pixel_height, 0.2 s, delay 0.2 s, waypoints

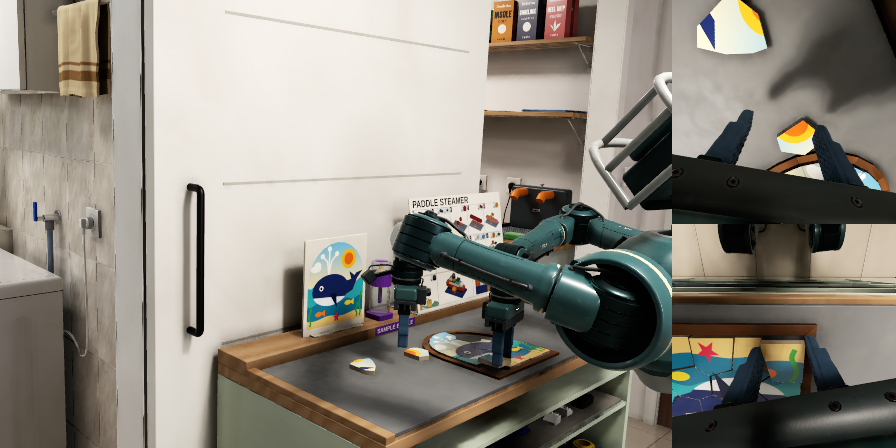R 365 474 1347, 0 100 0, -54 0 -84, 45. L 163 457 1410, -1 100 0, 12 0 99, 66. Base. Camera 520, 1 15 99, 100 -4 0

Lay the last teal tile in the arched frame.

R501358040500500500496 L402335062 B501500499
